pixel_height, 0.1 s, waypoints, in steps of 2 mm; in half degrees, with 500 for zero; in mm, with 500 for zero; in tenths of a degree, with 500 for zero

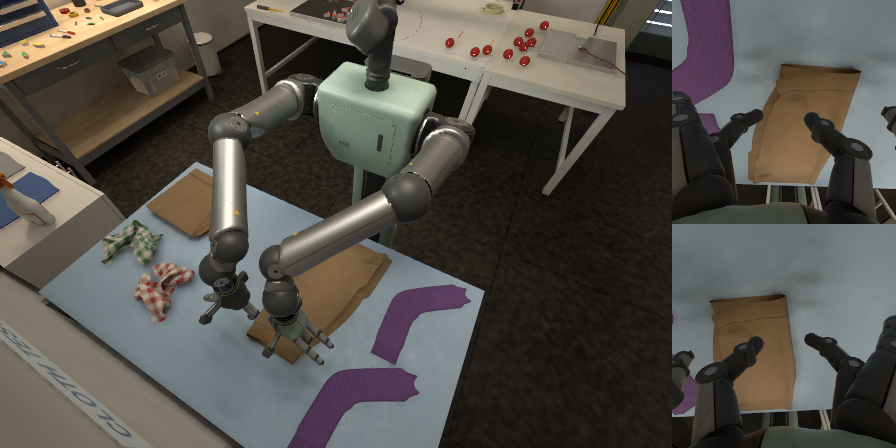R -260 850 341, -1 100 0, -87 -1 49, 48, tips 0 -33 145, 23 103 129, 0 32 147, -23 103 129. L -112 849 273, 0 100 0, -87 0 50, 48, tips 0 33 145, 23 -101 131, 0 -32 146, -23 -103 129. Base. Camera 1824, 0 80 60, 100 0 0

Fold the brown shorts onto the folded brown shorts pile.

R242312475500500500499t500500500i500500500m500500499r500500499 L293336476500499499499t500500500i500498498m500500500r500500500 B501500499
